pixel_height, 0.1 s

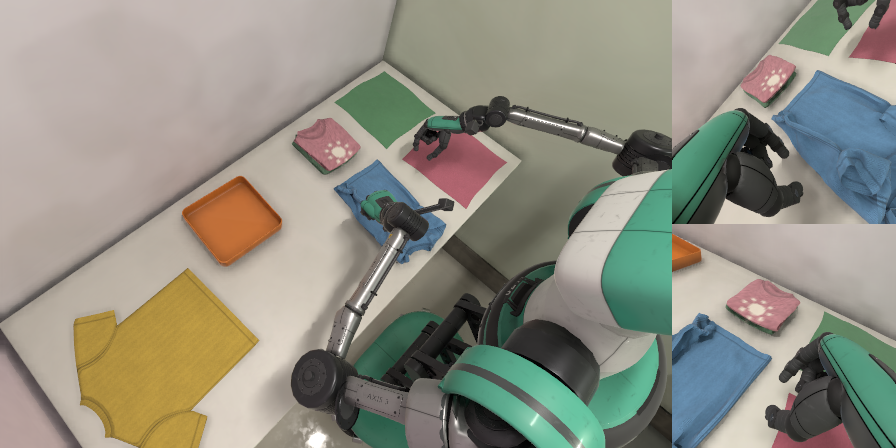R 335 868 700, -22 94 -26, -77 -1 63, 17, tips 15 25 124, 15 70 126, 6 43 74, -10 40 66, -21 39 60. L 199 851 465, 9 100 3, 35 -1 -94, 17, tips 15 -24 125, 15 -69 125, 6 -43 74, -10 -41 66, -21 -39 60. Base. Camera 992, 9 88 46, 100 -10 0

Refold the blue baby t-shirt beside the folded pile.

R419151118498502502496t500501500i500499500m500501500r500500501l500499500 L386216137499499501494t500497500i500502500m500500500r500500499l500499500
